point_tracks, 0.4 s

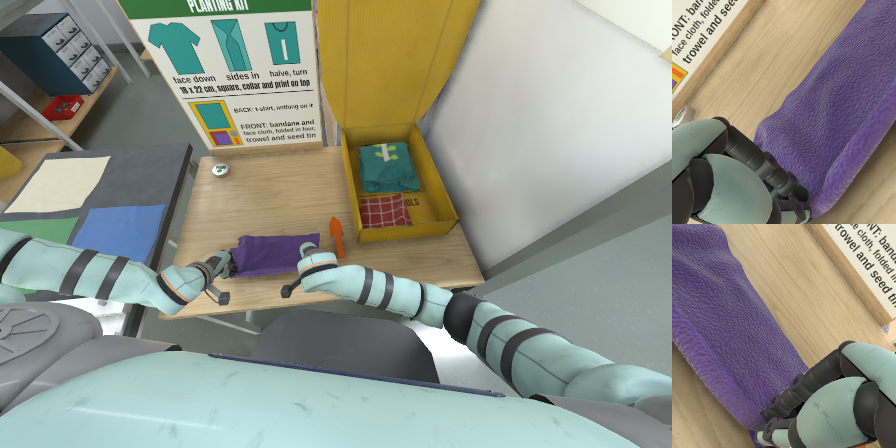R -71 109 641, 1 51 86, -30 -82 49, 0, tips 13 33 106, 18 43 106, 3 43 105. L -283 130 631, 1 51 86, -8 86 -51, 0, tips 12 -32 105, 17 -43 106, 4 -41 105. Base. Head 7 55. Camera 1412, -1 -51 -86
0: (304.1, 243.2, 0.538)
1: (310.3, 265.4, 0.636)
2: (308.5, 258.9, 0.646)
3: (0.013, 0.033, 0.106)
4: (0.018, 0.043, 0.106)
5: (0.003, 0.043, 0.105)
10: (211.2, 253.0, 0.527)
11: (230.8, 273.8, 0.626)
12: (233.0, 266.8, 0.636)
13: (0.012, -0.032, 0.105)
14: (0.017, -0.043, 0.106)
15: (0.004, -0.041, 0.105)
base: (0.000, 0.000, 0.000)
head: (0.116, 0.968)

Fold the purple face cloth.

0: (304.2, 247.9, 0.539)
1: (310.4, 269.4, 0.637)
2: (308.6, 262.9, 0.647)
3: (0.013, 0.048, 0.100)
4: (0.017, 0.033, 0.102)
5: (0.004, 0.038, 0.103)
10: (211.9, 257.6, 0.528)
11: (231.3, 277.8, 0.626)
12: (233.5, 270.7, 0.636)
13: (0.014, -0.045, 0.100)
14: (0.017, -0.034, 0.102)
15: (0.004, -0.040, 0.104)
